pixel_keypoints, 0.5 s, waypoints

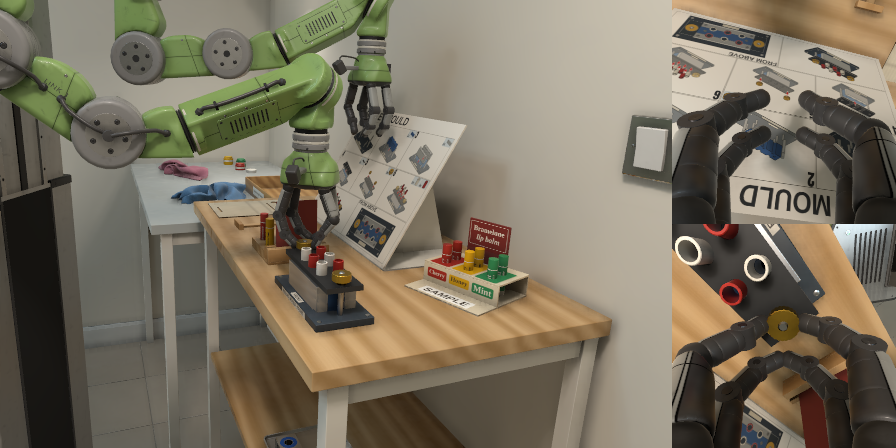R -47 25 934, -4 96 26, -96 -11 24, 19, tips 18 -18 145, 18 17 146, -18 4 145, -18 -6 145. L 65 -201 1171, -4 96 26, -55 -24 80, 23, tips 18 19 147, 18 -20 146, -18 -19 146, -18 19 146. Base. Camera 346, 4 -96 -26

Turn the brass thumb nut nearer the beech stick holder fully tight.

R474414500481521499462517501t500499500i500500500m500500500r500500500 L533269500525356498535359503t500499500i500500500m500500500r500499500 B500499500
